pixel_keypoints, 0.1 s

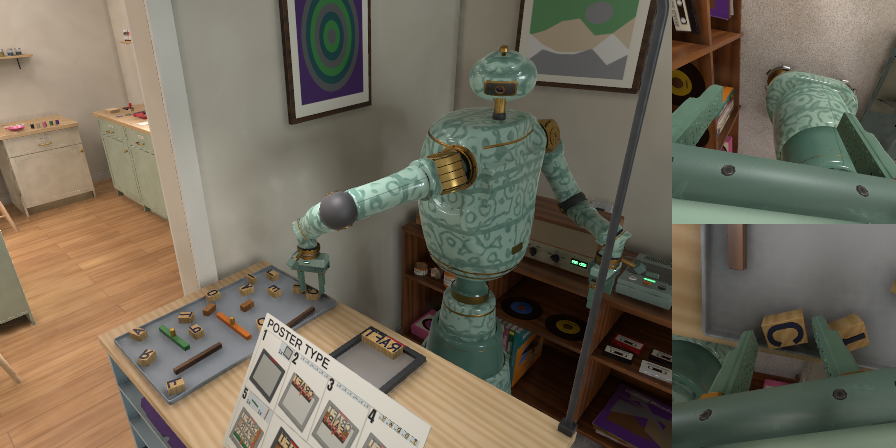R -74 202 1487, 6 91 42, -94 -9 32, 53. L 826 229 1489, 4 90 42, -76 30 -57, 110. Base. Camera 1711, -4 -90 -42

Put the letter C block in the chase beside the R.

R473548503486601503465596503 B500500500
